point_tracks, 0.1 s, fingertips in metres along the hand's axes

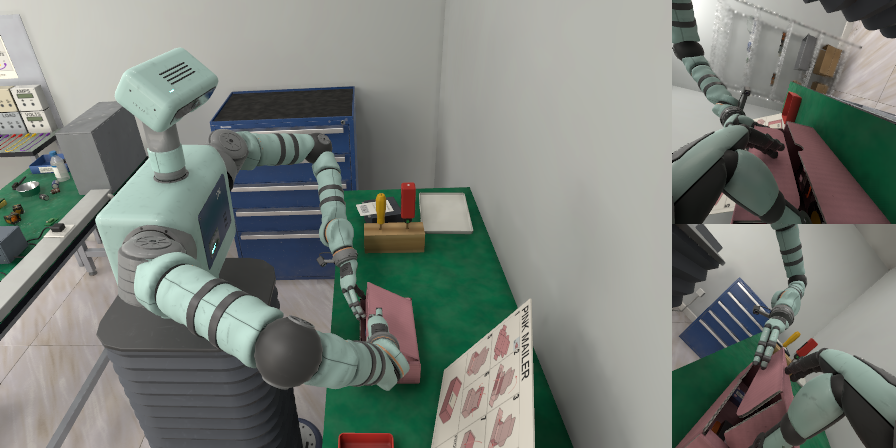R 90 257 1064, 7 48 87, 1 -88 48, 81, tips 13 -10 103, 17 89 104, 3 90 106. L 64 208 1193, 49 85 21, 13 -31 94, 81, tips 9 10 103, 18 -88 105, 3 -88 105. Base. Camera 1745, -6 -84 -55
0: (374.7, 320.9, 0.959)
1: (375.4, 359.5, 1.039)
2: (374.1, 315.3, 1.088)
3 thumb: (0.013, -0.010, 0.103)
4 index: (0.017, 0.089, 0.104)
5 middle: (0.003, 0.090, 0.106)
10: (337.1, 266.0, 1.168)
11: (361.7, 296.2, 1.240)
12: (358.7, 315.0, 1.145)
13 thumb: (0.009, 0.010, 0.103)
14 index: (0.018, -0.088, 0.105)
15 middle: (0.003, -0.088, 0.105)
base: (0.000, 0.000, 0.000)

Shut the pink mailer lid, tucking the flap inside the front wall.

0: (374.5, 321.8, 0.960)
1: (375.2, 360.5, 1.040)
2: (373.8, 316.2, 1.089)
3 thumb: (0.013, -0.010, 0.104)
4 index: (0.018, 0.088, 0.105)
5 middle: (0.003, 0.089, 0.106)
10: (338.8, 267.6, 1.166)
11: (362.5, 297.0, 1.242)
12: (360.2, 316.6, 1.148)
13 thumb: (0.016, 0.012, 0.102)
14 index: (0.018, -0.089, 0.105)
15 middle: (0.002, -0.087, 0.105)
